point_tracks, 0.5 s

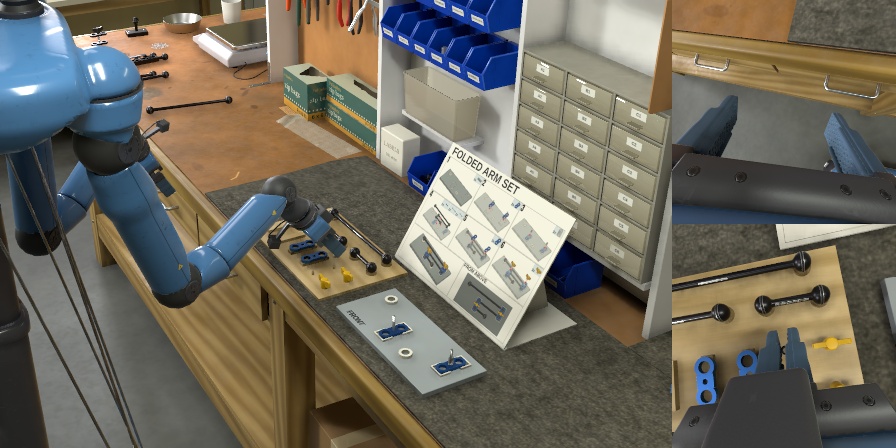R 1 55 2229, 54 54 64, 49 42 -76, 9. L -442 -116 2464, 27 46 85, 52 67 -53, 94. Base. Camera 1192, 0 -87 -48
0: (305.7, 218.5, 2.152)
1: (332.4, 244.4, 2.240)
2: (338.7, 250.1, 2.218)
10: (137.7, 151.7, 2.362)
11: (168.6, 191.4, 2.434)
12: (149.1, 162.0, 2.494)
base: (0.000, 0.000, 0.000)

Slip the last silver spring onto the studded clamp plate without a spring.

0: (325.6, 224.5, 2.048)
1: (353.8, 252.4, 2.133)
2: (358.5, 256.6, 2.118)
10: (137.6, 151.7, 2.362)
11: (168.6, 191.3, 2.434)
12: (149.0, 162.0, 2.494)
